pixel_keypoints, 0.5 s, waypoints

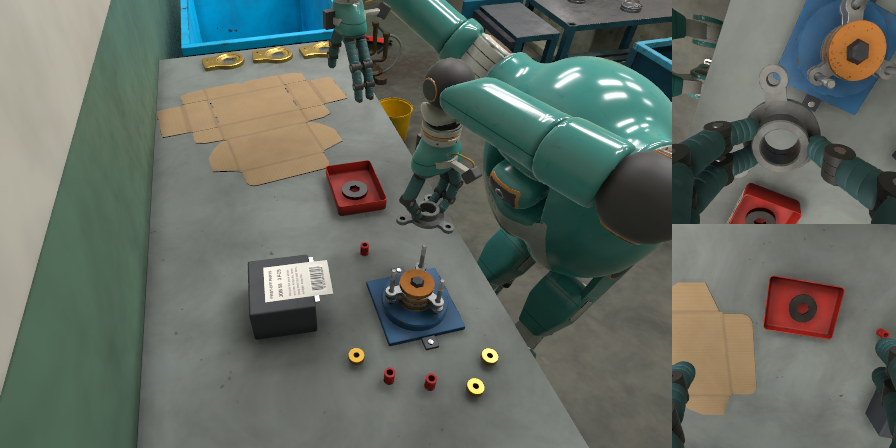R 23 -292 936, 1 72 70, 41 63 -66, 126, tips 0 -75 146, 12 74 147, -12 74 147. L 160 -29 831, 0 72 70, -81 41 -42, 32, tips 0 24 144, 12 -25 146, -12 -25 146. Base. Camera 715, -1 -72 -70

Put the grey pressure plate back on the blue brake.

R511186500 L616476360595570377611555372t500473488i500522493m500522493 B500500500
